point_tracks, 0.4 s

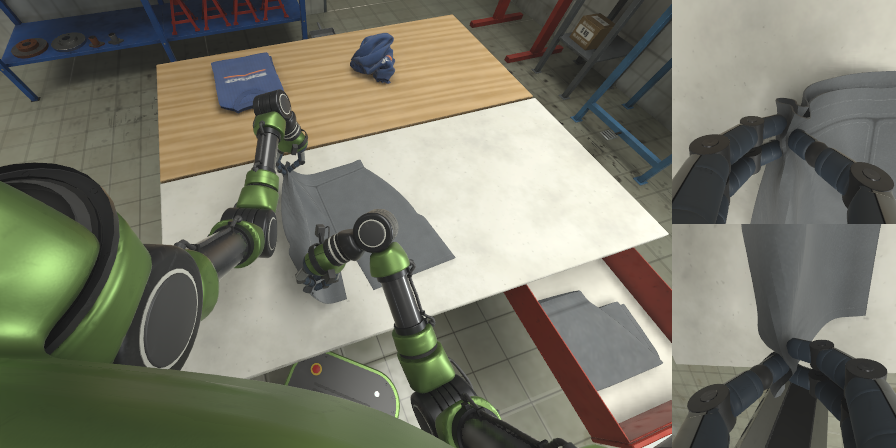R -54 137 697, -28 54 79, 92 -7 37, 0, tips 0 -4 144, 12 10 146, -12 8 146. L -161 -179 957, -29 53 79, 93 -3 36, 1, tips 0 11 145, 12 -6 147, -12 -7 146. Base. Head 20 60. Camera 1664, 0 -50 -87
0: (325.0, 258.3, 0.602)
1: (307.8, 281.8, 0.693)
2: (316.0, 280.7, 0.700)
3: (0.000, -0.004, 0.144)
4: (0.012, 0.010, 0.146)
5: (-0.012, 0.008, 0.146)
10: (291.7, 139.2, 0.862)
11: (288.3, 167.5, 0.961)
12: (282.0, 167.3, 0.953)
13: (0.000, 0.011, 0.145)
14: (0.012, -0.006, 0.147)
15: (-0.012, -0.007, 0.146)
base: (0.000, 0.000, 0.000)
head: (0.352, 1.050)

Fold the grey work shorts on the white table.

0: (327.5, 258.0, 0.602)
1: (309.8, 281.6, 0.693)
2: (317.9, 280.4, 0.701)
3: (0.000, 0.025, 0.125)
4: (0.012, -0.015, 0.133)
5: (-0.012, -0.016, 0.133)
10: (293.4, 139.0, 0.862)
11: (289.6, 167.2, 0.961)
12: (283.4, 167.0, 0.954)
13: (0.000, -0.019, 0.126)
14: (0.012, 0.020, 0.132)
15: (-0.012, 0.017, 0.133)
base: (0.043, -0.062, 0.050)
